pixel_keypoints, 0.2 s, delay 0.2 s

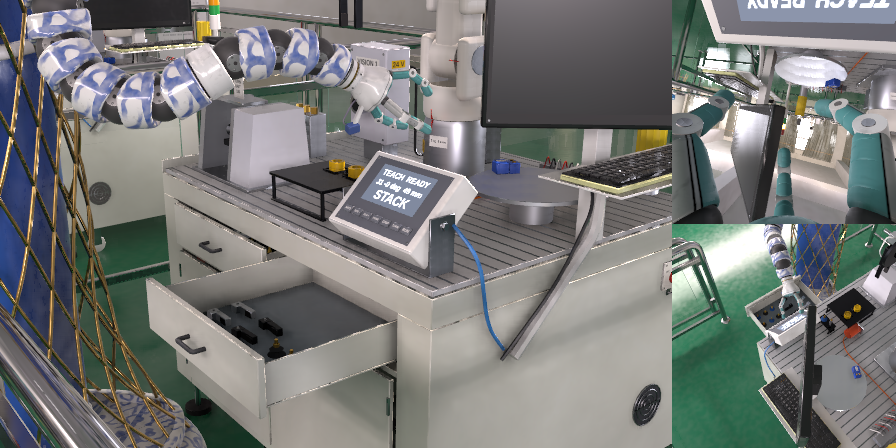R 161 -222 1687, 82 39 42, -16 -54 82, 92, tips 0 -68 147, 41 24 146, -40 24 146. Camera 804, -1 -95 -32

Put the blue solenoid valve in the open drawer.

R555275563606331562599293552t500500500i494496500m506496500
